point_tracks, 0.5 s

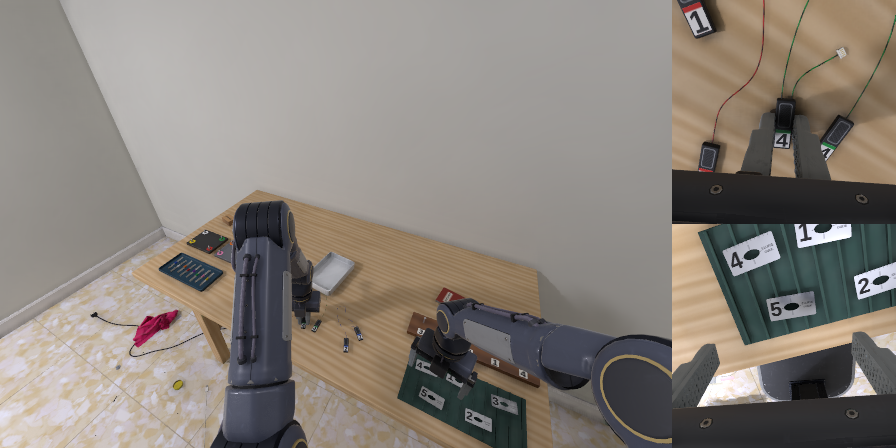R 237 360 660, 0 81 59, 79 36 -50, 110. L -104 312 905, 0 81 59, 100 3 -4, 15. Camera 1601, 0 -81 -59
0: (447.0, 347.1, 0.590)
1: (409.8, 358.2, 0.693)
2: (463.0, 393.2, 0.628)
10: (300.2, 294.8, 0.834)
11: (308.3, 319.4, 0.904)
12: (297.6, 318.9, 0.906)

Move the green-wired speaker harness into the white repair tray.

0: (447.1, 347.3, 0.589)
1: (409.9, 358.3, 0.693)
2: (463.0, 393.3, 0.628)
10: (300.2, 288.8, 0.812)
11: (307.8, 314.2, 0.883)
12: (298.2, 313.8, 0.884)
